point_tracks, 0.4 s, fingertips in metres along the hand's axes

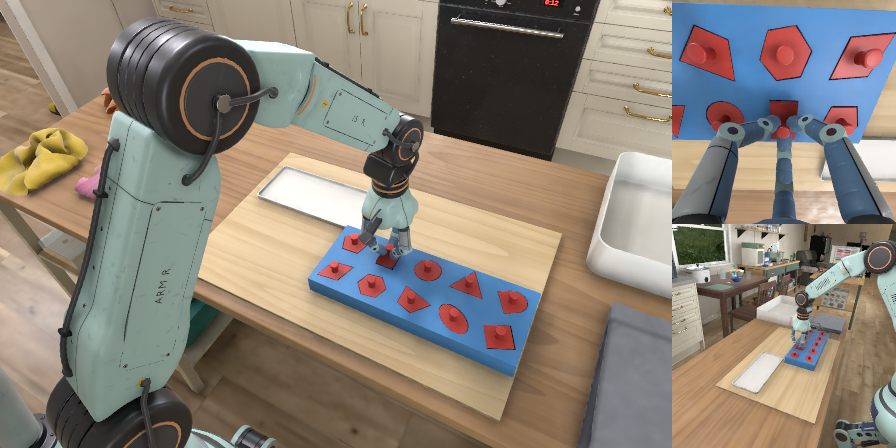R 100 44 867, 8 70 71, -52 -58 63, 9, tips 0 -13 147, 10 6 147, -10 6 147. Base. Camera 1526, -8 -70 -71
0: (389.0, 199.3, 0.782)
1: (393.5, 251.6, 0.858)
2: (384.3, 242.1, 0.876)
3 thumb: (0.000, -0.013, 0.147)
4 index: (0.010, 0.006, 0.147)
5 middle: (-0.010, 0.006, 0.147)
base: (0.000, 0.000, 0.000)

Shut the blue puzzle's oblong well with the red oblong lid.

0: (389.0, 202.6, 0.788)
1: (392.1, 252.8, 0.867)
2: (385.7, 246.2, 0.880)
3 thumb: (0.000, -0.009, 0.145)
4 index: (0.004, 0.002, 0.143)
5 middle: (-0.005, 0.002, 0.144)
